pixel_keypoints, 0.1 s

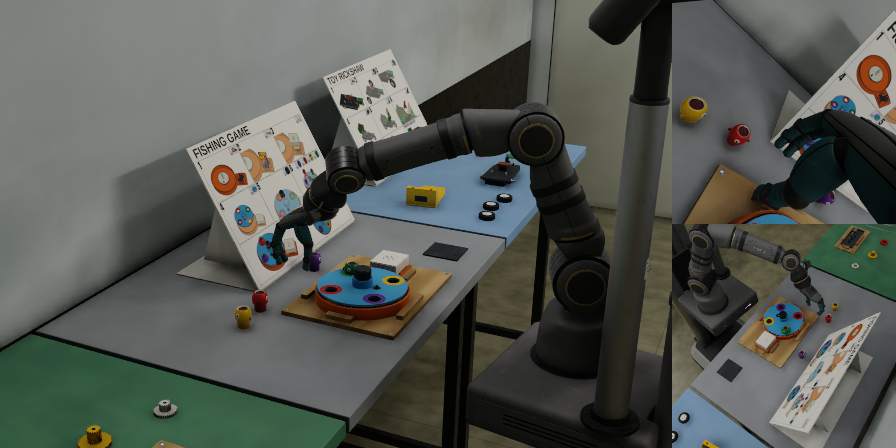R -76 66 1668, 0 93 36, -79 -22 57, 42, tips 12 12 105, 20 67 106, 5 67 105. Base. Camera 761, 0 -93 -36

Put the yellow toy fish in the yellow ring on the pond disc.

R425476478441577481412566477t500500500i500501500m500500500 B500500500
